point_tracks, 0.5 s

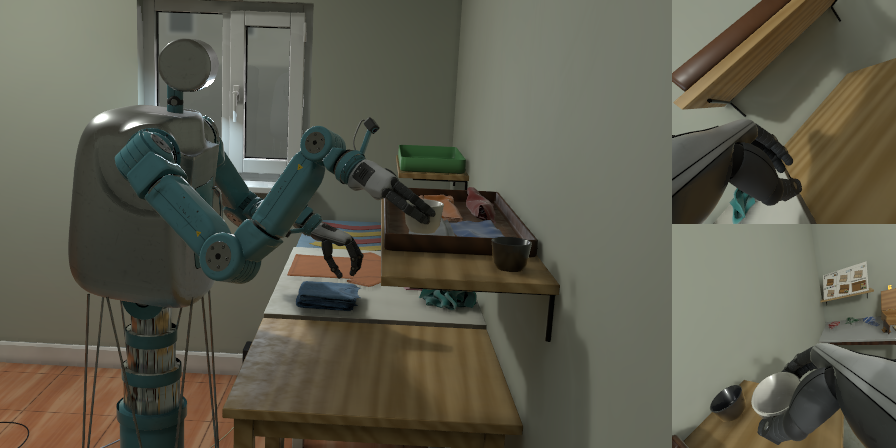R 152 -26 1460, 81 55 19, 8 21 -98, 60, tips 15 9 124, 21 85 125, 4 84 125. L 25 123 2132, 26 96 11, -93 21 31, 20, tips 15 -29 124, 21 -65 125, 4 -65 125. Base. Camera 710, 4 -98 -21
0: (366.4, 170.0, 1.438)
1: (417.1, 204.0, 1.499)
2: (425.5, 212.5, 1.421)
3: (0.015, 0.009, 0.124)
4: (0.021, 0.085, 0.125)
5: (0.004, 0.084, 0.125)
10: (332.7, 226.3, 2.119)
11: (337.5, 272.3, 2.139)
12: (352.0, 269.3, 2.126)
13: (0.015, -0.029, 0.124)
14: (0.021, -0.065, 0.125)
15: (0.004, -0.065, 0.125)
base: (0.000, 0.000, 0.000)

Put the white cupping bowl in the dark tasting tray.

0: (366.8, 167.0, 1.455)
1: (417.2, 201.4, 1.510)
2: (424.5, 208.1, 1.446)
3: (0.016, 0.024, 0.123)
4: (0.020, 0.076, 0.125)
5: (0.005, 0.078, 0.124)
10: (332.7, 226.1, 2.119)
11: (337.5, 272.2, 2.138)
12: (352.0, 269.2, 2.126)
13: (0.015, -0.028, 0.124)
